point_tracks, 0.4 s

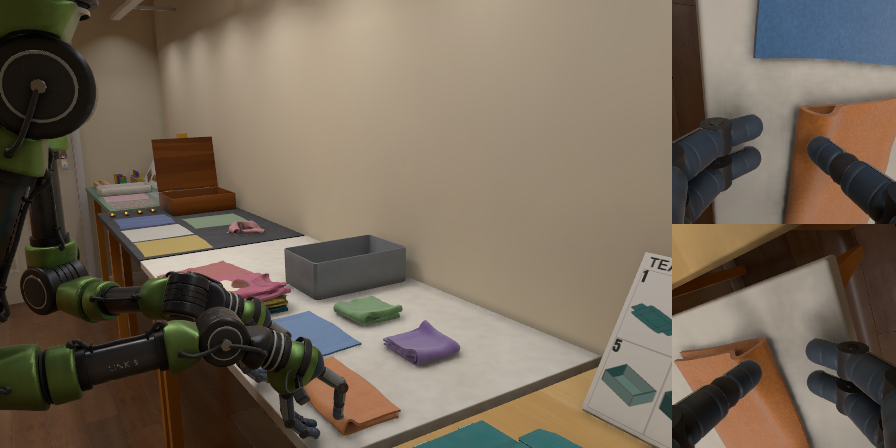R -20 319 916, 39 84 38, -88 46 -12, 28, tips 0 -23 146, 12 22 147, -12 22 147. L -124 281 1104, 39 84 38, 79 -52 33, 28, tips 0 24 145, 12 -22 147, -12 -22 147. Base. Camera 538, -3 -98 -21
0: (292.3, 363.4, 0.870)
1: (335.9, 410.2, 0.919)
2: (310.1, 425.0, 0.913)
3: (0.000, -0.023, 0.146)
4: (0.012, 0.022, 0.147)
5: (-0.012, 0.022, 0.147)
10: (244.6, 318.4, 1.057)
11: (282.1, 358.0, 1.112)
12: (261.9, 372.8, 1.095)
13: (0.000, 0.024, 0.145)
14: (0.012, -0.022, 0.147)
15: (-0.012, -0.022, 0.147)
base: (0.000, 0.000, 0.000)

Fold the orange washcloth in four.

0: (300.5, 335.5, 0.868)
1: (339.6, 389.2, 0.914)
2: (306.8, 403.6, 0.904)
3: (0.000, -0.028, 0.146)
4: (0.012, 0.028, 0.147)
5: (-0.012, 0.028, 0.147)
10: (251.2, 295.5, 1.056)
11: (284.5, 340.4, 1.107)
12: (258.5, 355.0, 1.085)
13: (0.000, 0.029, 0.145)
14: (0.012, -0.028, 0.147)
15: (-0.012, -0.028, 0.147)
